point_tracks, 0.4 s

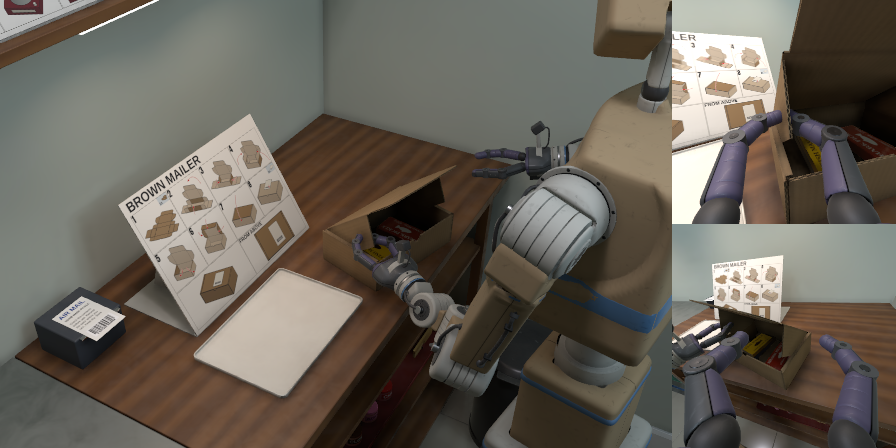R 312 -129 1643, -96 4 26, 22 -44 87, 84, tips 0 -50 146, 0 50 146. L 58 29 1582, -53 -57 63, 85 -31 43, 0, tips 0 6 144, 0 -7 144. Base. Camera 1058, 0 -81 -58
0: (536.7, 160.0, 1.612)
1: (477.9, 172.3, 1.598)
2: (480.5, 154.5, 1.689)
3: (0.000, -0.050, 0.146)
4: (0.000, 0.050, 0.146)
10: (396.2, 271.9, 1.506)
11: (366.8, 235.2, 1.586)
12: (358.8, 238.3, 1.577)
13: (0.000, 0.006, 0.144)
14: (0.000, -0.007, 0.144)
base: (0.000, 0.000, 0.000)

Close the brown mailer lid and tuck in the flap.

0: (507.9, 126.3, 1.587)
1: (455.5, 152.8, 1.558)
2: (449.5, 137.1, 1.653)
4: (0.000, 0.051, 0.147)
10: (396.0, 272.2, 1.508)
11: (366.9, 235.8, 1.589)
12: (358.9, 238.8, 1.580)
13: (0.000, -0.019, 0.127)
14: (0.000, 0.027, 0.123)
